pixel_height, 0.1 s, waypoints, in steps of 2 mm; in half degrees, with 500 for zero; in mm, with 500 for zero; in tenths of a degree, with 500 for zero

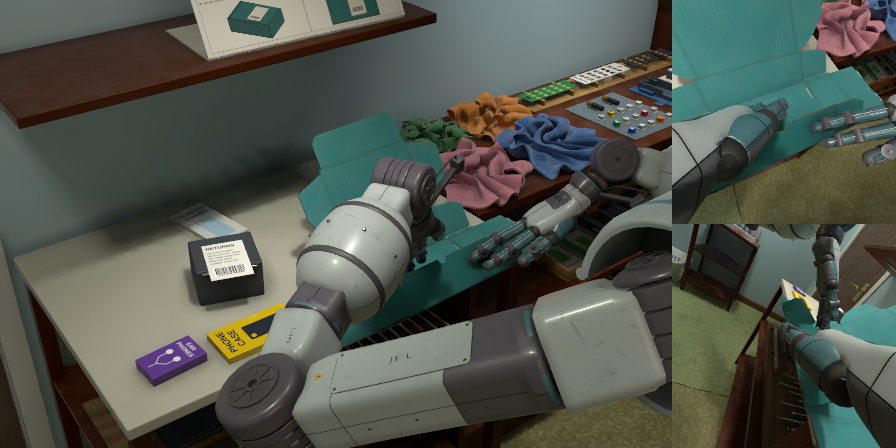R 366 934 1344, -16 99 -5, -94 -17 -30, 35, tips 72 128 92, 37 175 123, 10 192 122. L 197 865 1222, 60 78 -18, 40 -49 -78, 35, tips 72 -128 92, 38 -177 120, 6 -189 126. Base. Camera 1732, -1 52 85, 100 2 0

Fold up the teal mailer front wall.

R547275398499502499501i500504495m491500501 L456284427488499493485i500500500m484512511 B500499500
